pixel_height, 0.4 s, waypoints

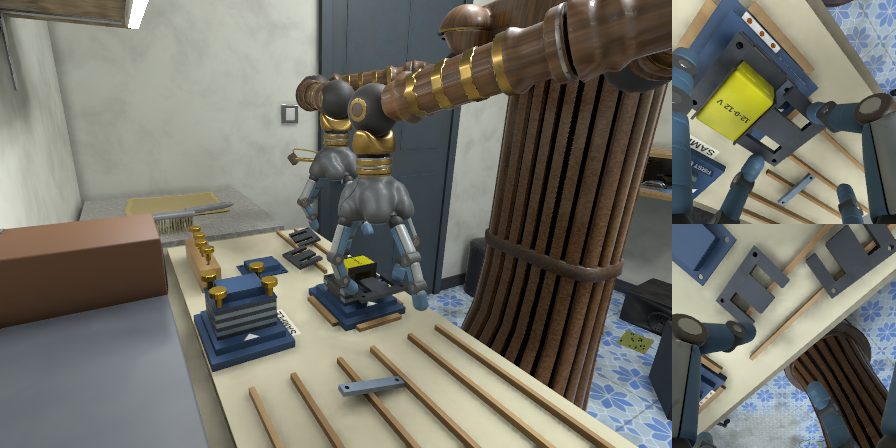R 3 276 891, 0 100 0, 88 0 48, 89, tips 0 -54 179, 146 0 157, 0 54 179, -146 0 157. L 75 292 605, 5 100 -8, 87 -1 49, 75, tips 0 47 178, 119 0 176, 0 -47 179, -115 0 177. Camera 391, 1 31 95, 100 -2 0

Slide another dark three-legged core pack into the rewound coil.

R334219115500500500499t500500500i500500501m500501500r501500499 L370275098499500502485t500472487i500500500m500540480r500500500
